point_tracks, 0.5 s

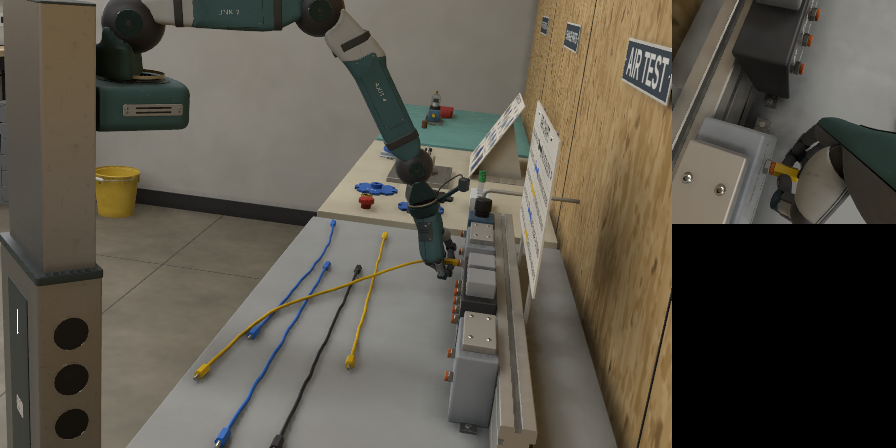R 246 86 1679, 54 50 68, -29 87 -41, 0, tips 15 37 104, 18 58 107, 5 41 64. Base. Camera 582, 9 -96 -28
0: (426.0, 236.2, 1.597)
1: (453.3, 259.6, 1.683)
2: (451.1, 268.1, 1.675)
3: (0.015, 0.037, 0.104)
4: (0.018, 0.058, 0.107)
5: (0.005, 0.041, 0.064)
base: (0.000, 0.000, 0.000)

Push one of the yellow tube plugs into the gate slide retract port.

0: (422.7, 236.0, 1.597)
1: (450.2, 259.3, 1.683)
2: (448.1, 267.7, 1.675)
3: (0.020, 0.055, 0.093)
4: (0.022, 0.039, 0.094)
5: (0.005, 0.040, 0.064)
base: (0.000, 0.000, -0.001)
